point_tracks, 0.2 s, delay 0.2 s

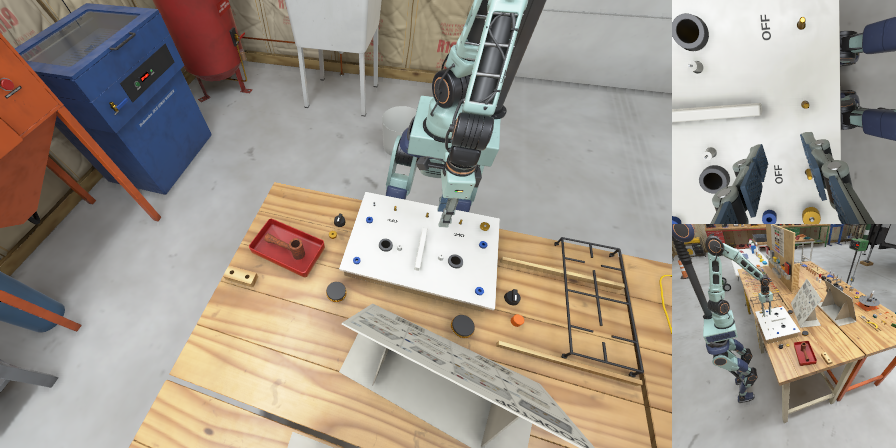R 293 -28 882, 7 56 83, 11 -83 55, 40. Base. Camera 1717, -6 -56 -82
0: (453.0, 183.3, 0.783)
1: (443.8, 221.7, 0.866)
2: (442.3, 203.6, 0.899)
base: (0.000, 0.000, 0.000)

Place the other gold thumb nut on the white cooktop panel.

0: (412.4, 183.4, 0.791)
1: (410.8, 221.1, 0.873)
2: (402.7, 203.9, 0.907)
